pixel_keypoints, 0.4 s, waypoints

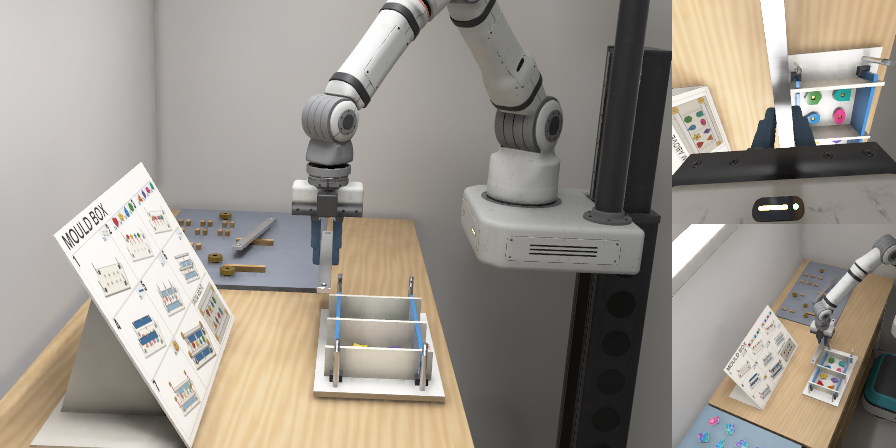R -16 52 1359, -3 96 27, 100 4 0, 19. Base. Camera 537, 4 -96 -27

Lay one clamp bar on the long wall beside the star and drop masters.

R503471425494585426507586426 B500500500
